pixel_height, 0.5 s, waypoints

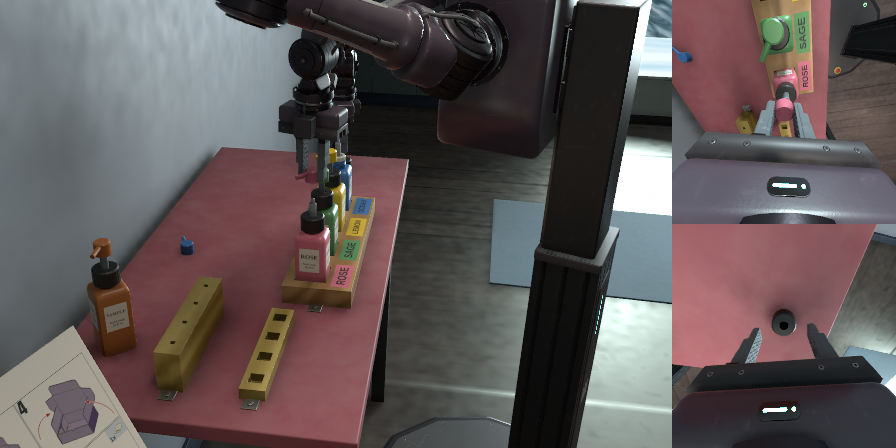R 21 692 1839, 0 100 0, -12 0 99, 66. L -36 524 1246, -1 100 -1, 92 1 -39, 25. Base. Camera 762, 0 45 89, 100 -1 0

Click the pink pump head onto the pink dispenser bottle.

R340143070 L317177225501500499489 B500500500
